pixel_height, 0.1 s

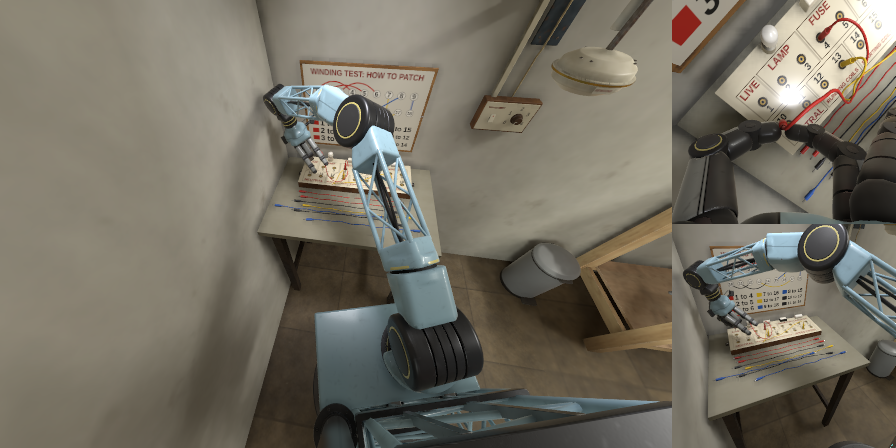R -128 668 872, 32 95 2, 51 -15 -85, 3, tips 0 -15 158, 30 126 155, 0 11 160, -30 126 155. Base. Camera 787, 0 81 59, 100 0 0

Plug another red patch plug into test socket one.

R309158097516499500497t500513492i500500500m500479486r500500500
